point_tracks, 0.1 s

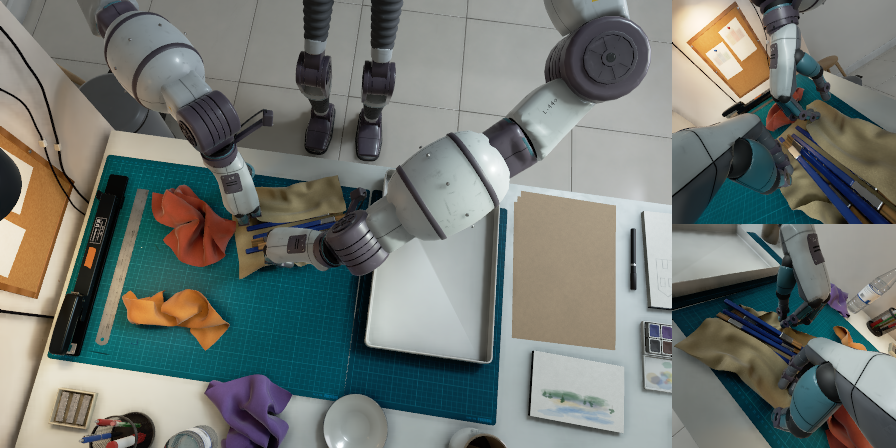R -187 -66 1069, -5 -1 100, 16 99 2, 30, tips 21 32 153, 30 83 154, 6 83 154. L -90 66 1028, -6 29 95, 100 8 3, 0, tips 21 -52 154, 30 -64 155, 6 -64 154. Base. Camera 1038, 1 -29 -96
0: (239.9, 189.2, 0.950)
1: (246.0, 180.6, 1.069)
2: (249.9, 203.7, 1.070)
3: (0.021, 0.032, 0.153)
4: (0.030, 0.083, 0.154)
5: (0.006, 0.083, 0.154)
10: (289.9, 239.6, 0.914)
11: (296.4, 255.2, 1.029)
12: (286.7, 254.4, 1.028)
13: (0.021, -0.052, 0.154)
14: (0.030, -0.064, 0.155)
15: (0.006, -0.064, 0.154)
base: (0.000, 0.000, 0.000)

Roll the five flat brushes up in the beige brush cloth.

0: (240.3, 183.9, 0.953)
1: (246.4, 175.8, 1.072)
2: (250.2, 198.9, 1.073)
3: (0.021, 0.033, 0.153)
10: (289.8, 239.7, 0.914)
11: (296.4, 255.3, 1.029)
12: (286.7, 254.5, 1.028)
13: (0.022, -0.066, 0.149)
14: (0.030, -0.054, 0.151)
15: (0.006, -0.060, 0.152)
